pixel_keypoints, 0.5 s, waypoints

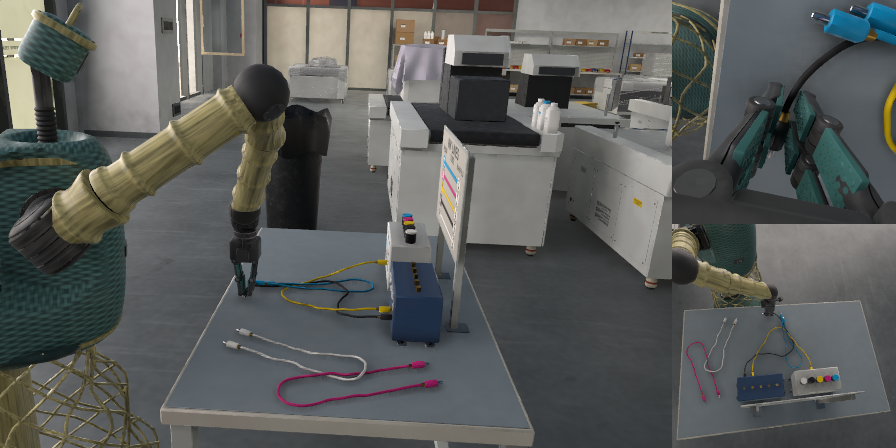R -255 179 1688, -3 95 30, 100 4 -4, 13. Base. Camera 726, 3 -95 -30

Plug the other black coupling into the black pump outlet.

R416496547414554544420553549 B500500500
